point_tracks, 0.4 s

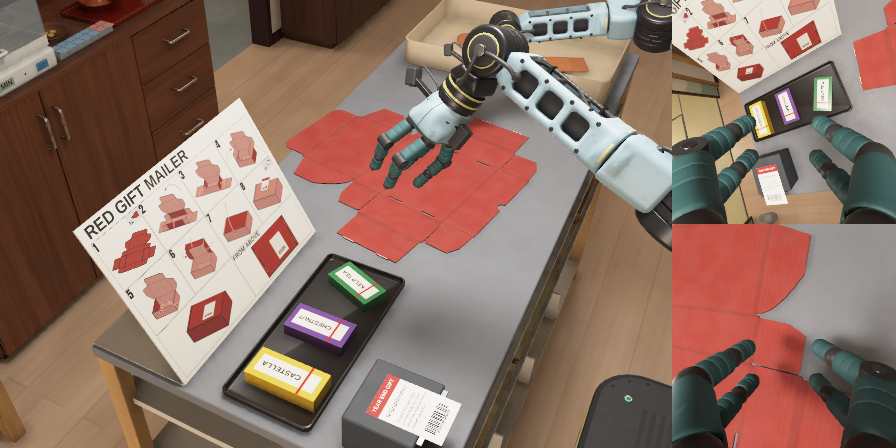R 260 -264 1656, -46 69 56, 46 -36 82, 50, tips 19 -33 131, 19 33 131, -19 33 131, -19 -33 131. L 93 -77 1047, -51 66 55, 69 -6 72, 50, tips 19 33 131, 19 -33 131, -19 -33 131, -19 33 131. Base. Camera 1764, -1 -77 -64
0: (477.2, 66.6, 1.589)
1: (442.6, 112.3, 1.627)
2: (452.5, 105.5, 1.684)
3: (0.019, -0.033, 0.131)
4: (0.019, 0.033, 0.131)
5: (-0.019, 0.033, 0.131)
6: (-0.019, -0.033, 0.131)
10: (447.9, 109.1, 0.980)
11: (413.2, 170.0, 1.072)
12: (383.1, 170.5, 1.021)
13: (0.019, 0.033, 0.131)
14: (0.019, -0.033, 0.131)
15: (-0.019, -0.033, 0.131)
16: (-0.019, 0.033, 0.131)
base: (0.000, 0.000, 0.000)

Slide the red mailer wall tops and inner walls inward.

0: (477.2, 66.5, 1.589)
1: (442.6, 112.3, 1.627)
2: (452.5, 105.5, 1.684)
10: (390.2, 113.7, 1.064)
11: (327.8, 146.9, 1.136)
12: (309.7, 111.4, 1.095)
